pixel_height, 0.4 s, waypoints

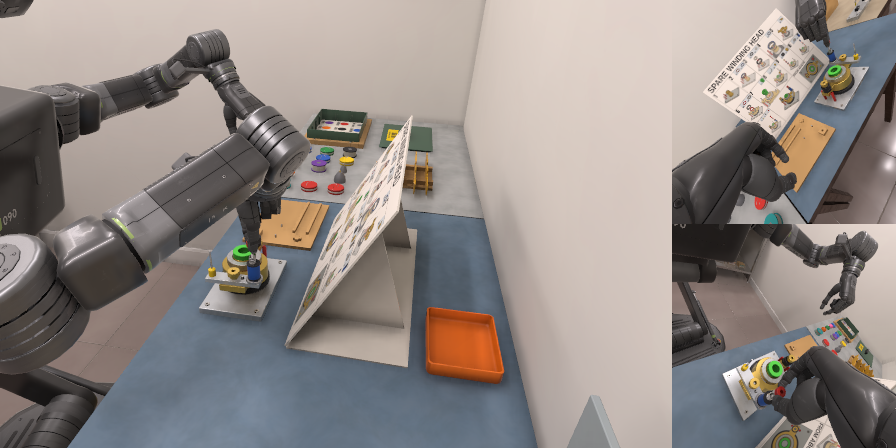R -121 391 621, -1 100 0, -35 0 94, 3, tips 15 33 124, 16 58 125, 6 45 63, -10 43 56, -22 42 51. L -191 371 976, 0 100 1, -82 0 58, 7, tips 15 -31 124, 15 -63 125, 7 -43 74, -10 -40 66, -21 -39 59. Base. Camera 533, 2 50 87, 100 -3 0

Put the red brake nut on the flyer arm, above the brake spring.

R250244134500501500497t501510497i501491497m500500500r500500500l501499501 L244147162500500500501t500500500i499499500m500500500r500499499l500500499 B500500500
